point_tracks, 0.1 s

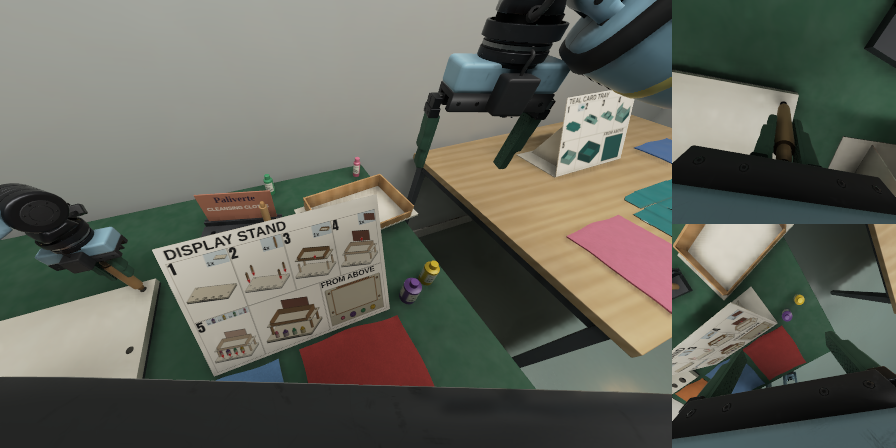R 185 -97 330, 0 67 74, 100 2 -1, 110. L -500 113 519, 1 67 74, 95 -23 20, 21. Base. Camera 1373, 0 -67 -74
0: (507.2, 57.9, 0.241)
1: (416.4, 156.6, 0.331)
2: (505.4, 157.6, 0.329)
10: (73.9, 240.1, 0.429)
11: (129.3, 269.4, 0.523)
12: (109.1, 274.2, 0.515)
base: (0.000, 0.000, 0.000)

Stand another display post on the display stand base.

0: (507.5, 58.0, 0.241)
1: (416.6, 156.7, 0.331)
2: (505.6, 157.8, 0.329)
10: (74.9, 240.8, 0.431)
11: (124.8, 271.0, 0.522)
12: (114.9, 273.4, 0.518)
